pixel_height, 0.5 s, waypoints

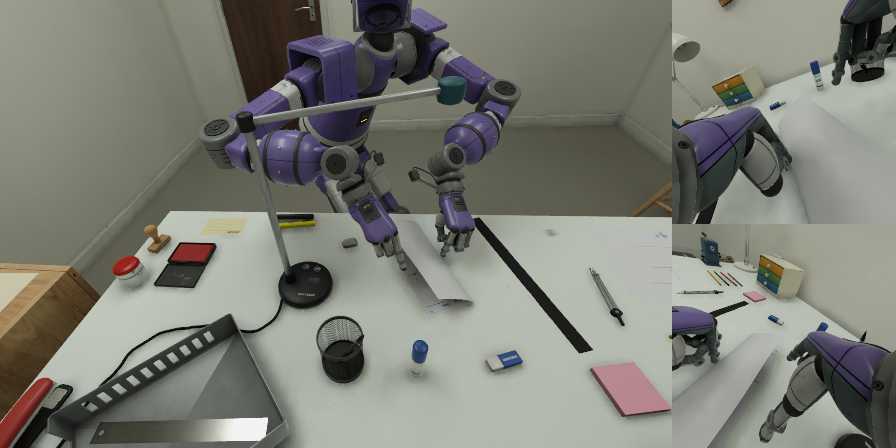R 78 514 489, 23 97 9, 37 0 -93, 71, tips 15 -12 123, 15 104 124, 7 43 74, -10 40 66. L 217 573 524, -16 96 -25, -24 20 95, 0, tips 21 -44 80, 17 -48 125, 6 -44 74, -10 -40 66. Camera 602, -6 66 75, 100 8 0

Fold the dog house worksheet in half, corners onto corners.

R388247089500500500499t500500500i500501500m500500500r500500499 L443260007500500500500t500500500i500500500m500500501r500500500
